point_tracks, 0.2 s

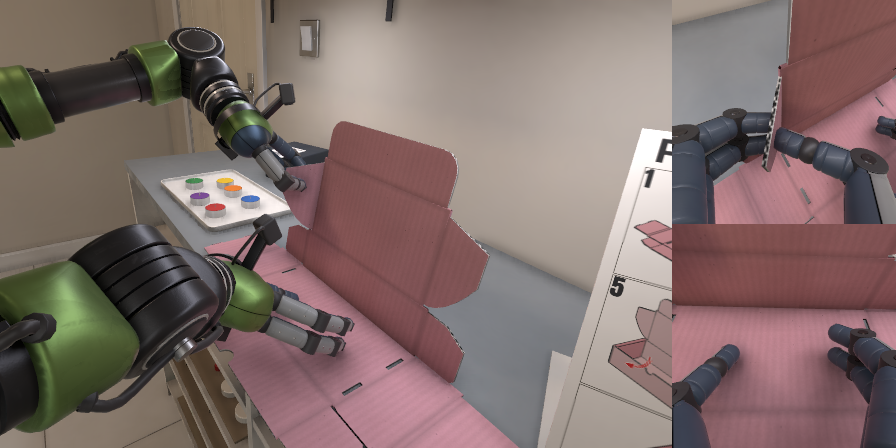R -28 108 456, 64 34 68, 64 25 -73, 80, tips 0 -50 145, 12 47 147, -12 47 146. L -41 -44 546, 66 68 31, 5 38 -92, 0, tips 0 -1 124, 12 -14 129, -12 -14 132. Base. Camera 313, 5 -91 -42
0: (225.7, 291.6, 0.374)
1: (287.6, 297.6, 0.492)
2: (338.2, 333.4, 0.420)
3: (0.000, -0.050, 0.145)
4: (0.012, 0.047, 0.147)
5: (-0.012, 0.047, 0.146)
10: (243.1, 127.4, 0.508)
11: (305.7, 193.8, 0.537)
12: (306.0, 189.5, 0.555)
13: (0.000, -0.001, 0.124)
14: (0.012, -0.014, 0.129)
15: (-0.012, -0.014, 0.132)
base: (0.000, 0.000, 0.000)

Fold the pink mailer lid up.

0: (226.4, 297.3, 0.378)
1: (285.9, 303.5, 0.499)
2: (340.8, 341.1, 0.418)
3: (0.000, -0.059, 0.145)
4: (0.012, 0.048, 0.147)
10: (221.3, 133.0, 0.499)
11: (287.1, 199.5, 0.526)
12: (290.1, 193.2, 0.543)
13: (0.000, -0.012, 0.115)
14: (0.012, -0.005, 0.125)
15: (-0.012, 0.005, 0.117)
